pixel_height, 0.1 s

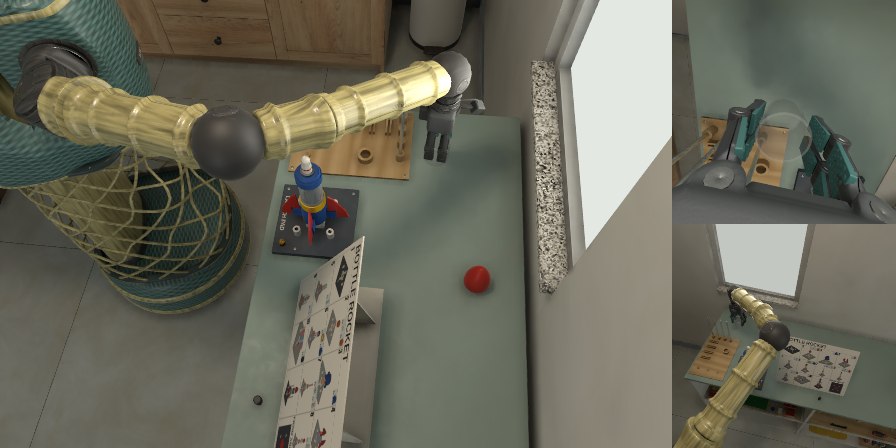R 172 1105 791, 1 100 0, -27 0 -96, 57. Base. Camera 1236, -5 88 47, 100 6 0

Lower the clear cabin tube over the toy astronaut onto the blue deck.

R428146161500499501492 B500500500
